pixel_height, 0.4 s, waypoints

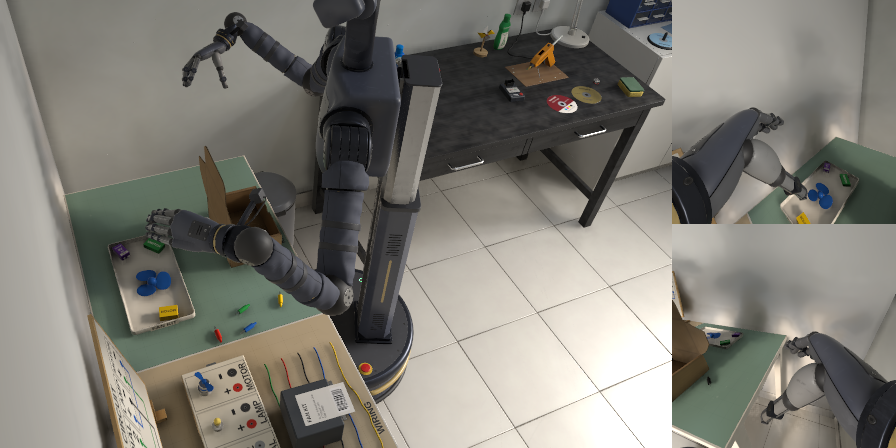R -309 1153 1701, 7 74 -67, -89 -26 -37, 96, tips 15 -12 123, 21 106 124, 4 106 125, -13 107 122, -28 104 102. L -249 1002 949, -39 72 57, 88 47 1, 96, tips 15 12 123, 21 -106 124, 4 -106 125, -13 -107 122, -28 -104 102. Base. Camera 1366, 6 71 70, 100 -8 0

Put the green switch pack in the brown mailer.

R206083213500500500500t500500500 L180225364t500500500 B500500630
